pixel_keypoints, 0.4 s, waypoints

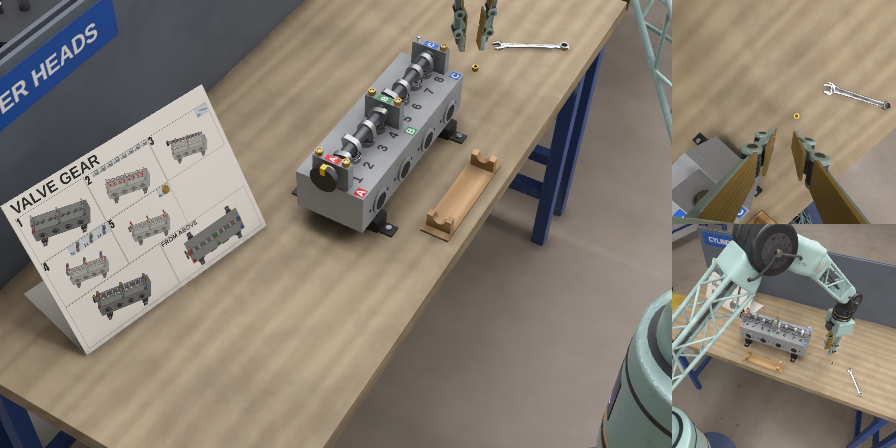R 287 -396 2143, 0 68 74, 99 -8 7, 30. Camera 1438, 0 -67 -74

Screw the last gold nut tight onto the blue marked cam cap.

R643162522629237518647226524
